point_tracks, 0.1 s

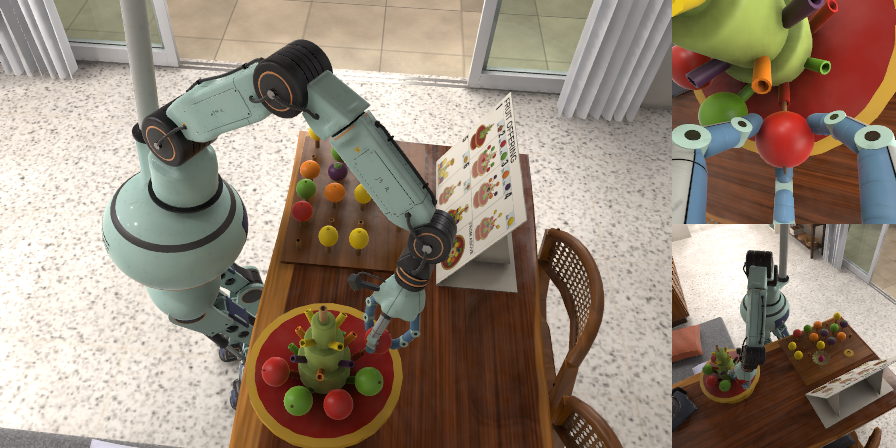R 81 217 1161, -32 78 53, 49 -34 80, 45, tips 0 -30 146, 26 16 146, -26 15 146. Base. Camera 1997, 1 -64 -77
0: (401.9, 291.9, 1.097)
1: (370.1, 346.2, 1.135)
2: (385.1, 329.5, 1.187)
3: (0.000, -0.030, 0.146)
4: (0.026, 0.016, 0.146)
5: (-0.026, 0.015, 0.146)
base: (0.000, 0.000, 0.000)

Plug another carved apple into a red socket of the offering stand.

0: (397.0, 295.8, 1.103)
1: (367.3, 347.8, 1.146)
2: (379.0, 334.9, 1.186)
3: (0.000, -0.015, 0.140)
4: (0.005, 0.006, 0.137)
5: (-0.005, 0.003, 0.136)
